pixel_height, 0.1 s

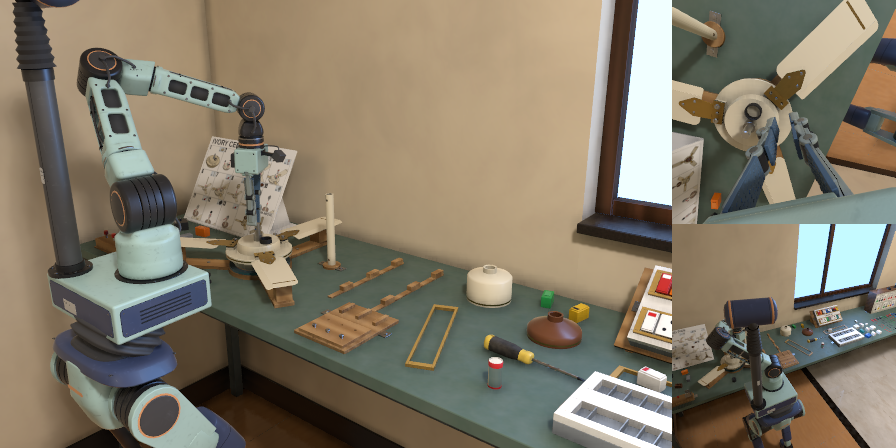R -227 514 1633, -3 100 -1, -20 -2 -98, 20. Base. Camera 689, -1 31 95, 100 3 0

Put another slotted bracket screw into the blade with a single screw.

R263224169499500500500
